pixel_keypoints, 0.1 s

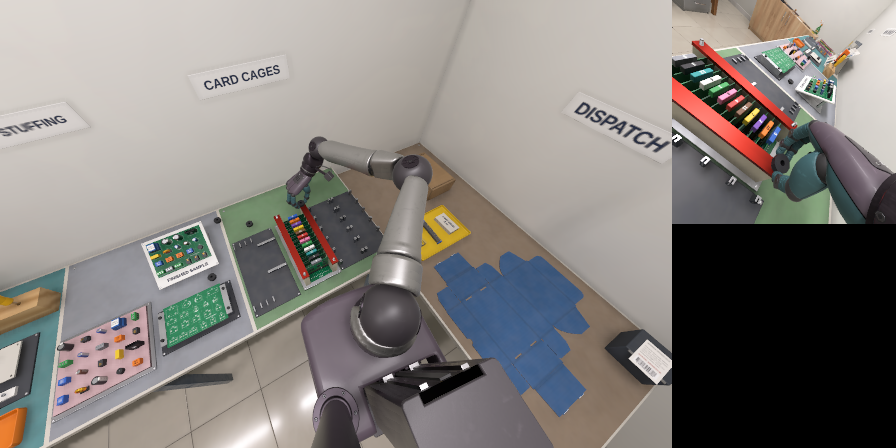R -142 -87 912, 0 55 84, -82 47 -31, 21, tips 15 29 123, 24 66 125, 6 65 125, -10 42 56, -22 42 51. Base. Camera 824, 0 -55 -84

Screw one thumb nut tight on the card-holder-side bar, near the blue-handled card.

R460436501468464498462469503t501513496i499492498m500494498r500500500l500500500 B500500500
